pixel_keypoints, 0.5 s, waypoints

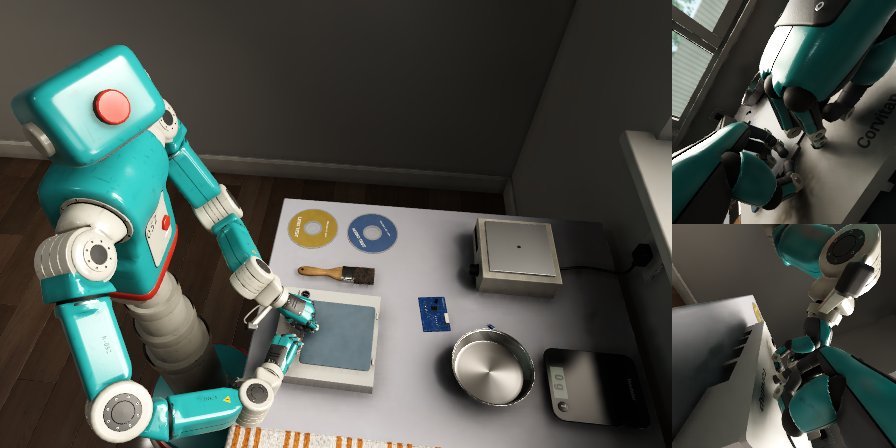R -85 234 976, 37 15 92, 10 -99 12, 0, tips 14 30 53, 10 39 84, 4 29 49, -7 26 44, -15 25 39. L -61 207 1002, 12 65 75, -95 -14 28, 0, tips 11 -24 71, 13 -37 69, 4 -29 45, -6 -26 40, -14 -26 36. Camera 940, -1 -63 -77

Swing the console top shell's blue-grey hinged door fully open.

R423689507454691506455675506i503482494m500499500r500500500l501500500 L458605491463653493473656493t503483488i503513492m500500497r500500498l500499498
